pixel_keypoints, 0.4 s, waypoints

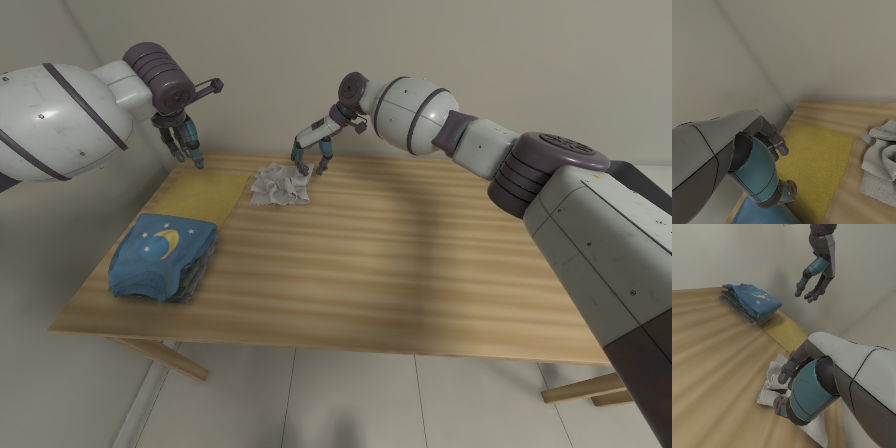R -72 -168 785, -8 66 75, -100 -1 -9, 21, tips 22 38 152, 30 80 154, 6 80 154. L -386 -178 673, 0 66 75, 77 48 -42, 44, tips 21 -26 153, 30 -90 155, 6 -91 154. Base. Head 0 49. Camera 1396, 0 -66 -75

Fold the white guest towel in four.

R471392570478439564463438561t500497501i500501501m500500500 L333333500363407498348392503t500500500m500500500 B500500500
